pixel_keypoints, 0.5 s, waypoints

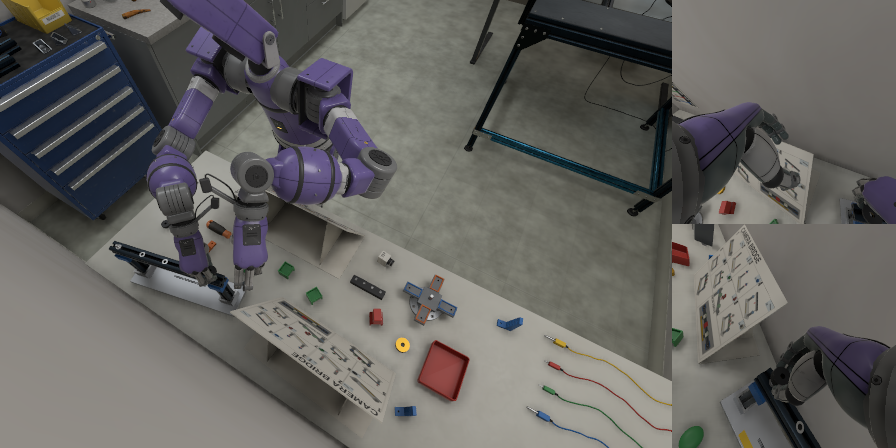R -342 126 896, -1 51 86, 21 84 -50, 22, tips 15 28 124, 24 66 125, 6 65 125, -10 43 56. L -206 97 715, -31 54 79, -23 -84 48, 54, tips 15 -12 124, 23 -81 125, 7 -81 125, -10 -40 66. Base. Camera 1063, 1 -52 -85

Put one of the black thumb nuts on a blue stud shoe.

R356540500373563496372577504t502513497i499492498m500496499 L409524499402545497406587502t500500500i500500500m500500500r500500500
